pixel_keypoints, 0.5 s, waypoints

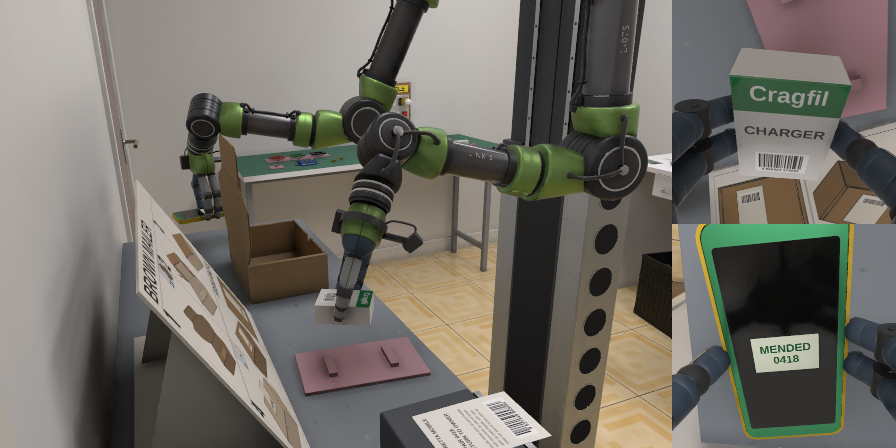R -310 -37 1265, 3 95 32, 52 25 -82, 69, tips 0 -42 145, 12 44 146, -12 44 146. L 12 112 779, -22 91 35, -17 32 -93, 49, tips 0 33 145, 12 -33 146, -12 -32 146. Base. Camera 1376, -4 -95 -32

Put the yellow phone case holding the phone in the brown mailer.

R422364493413437480438441508t500525495i500477497m500478497 L487446593465549633492537587t500476493i500520495m500520495 B500500500
